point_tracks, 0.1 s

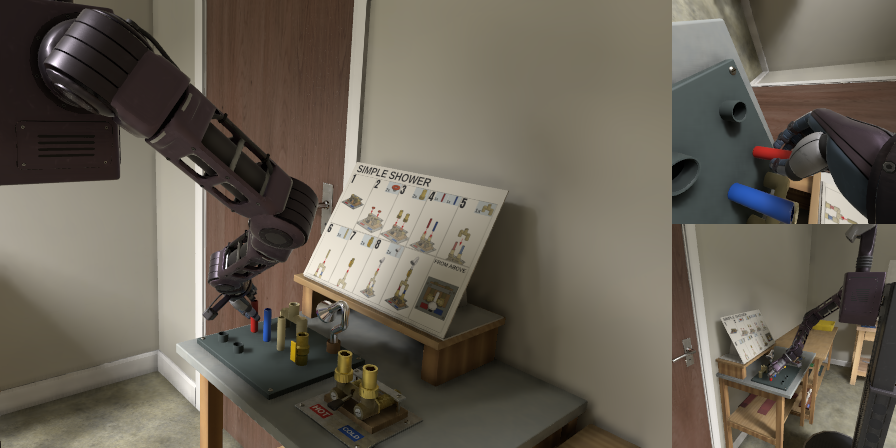R -178 193 1188, 49 69 53, -56 -22 80, 11, tips 13 28 104, 20 51 105, 5 52 105, -8 34 53, -18 33 48. Base. Camera 513, 6 -97 -23
0: (218.4, 277.6, 1.124)
1: (255.3, 315.8, 1.176)
2: (248.9, 310.7, 1.201)
3: (0.013, 0.028, 0.104)
4: (0.020, 0.051, 0.105)
5: (0.005, 0.052, 0.105)
6: (-0.008, 0.034, 0.053)
7: (-0.018, 0.033, 0.048)
base: (0.000, 0.000, 0.000)

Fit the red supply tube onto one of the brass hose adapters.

0: (218.4, 268.3, 1.119)
1: (254.2, 306.2, 1.176)
2: (250.1, 303.1, 1.192)
3: (0.014, 0.035, 0.103)
4: (0.019, 0.047, 0.104)
5: (0.005, 0.048, 0.104)
6: (-0.008, 0.034, 0.052)
7: (-0.018, 0.033, 0.046)
